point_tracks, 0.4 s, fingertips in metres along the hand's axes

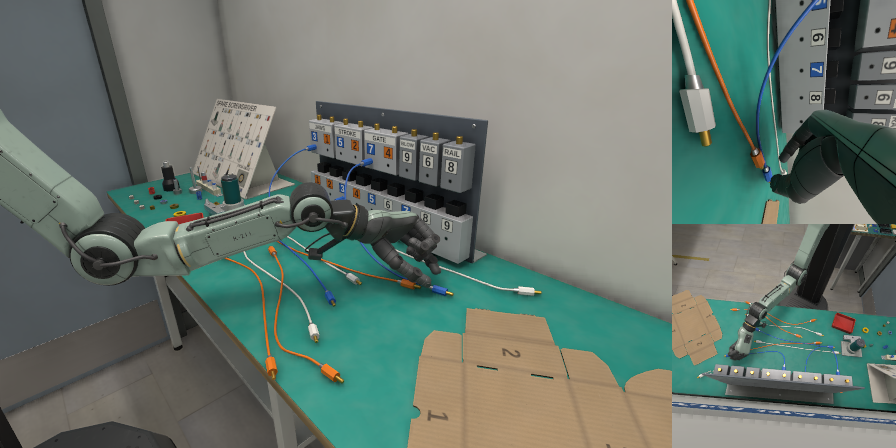R 176 92 760, 68 72 -12, 59 -44 68, 11, tips 19 35 149, 21 78 150, 8 52 89, -13 48 79. Base. Camera 1194, -5 -91 -41
0: (383.6, 225.9, 0.775)
1: (423.8, 275.5, 0.750)
2: (430.7, 267.1, 0.771)
3 thumb: (0.019, 0.035, 0.149)
4 index: (0.021, 0.078, 0.150)
5 middle: (0.008, 0.052, 0.089)
6 ring: (-0.013, 0.048, 0.079)
base: (0.000, 0.000, 0.000)

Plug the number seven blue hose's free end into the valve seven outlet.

0: (390.6, 239.1, 0.777)
1: (431.9, 287.8, 0.754)
2: (436.8, 281.4, 0.770)
3 thumb: (0.019, 0.040, 0.149)
4 index: (0.021, 0.073, 0.150)
6 ring: (-0.014, 0.049, 0.079)
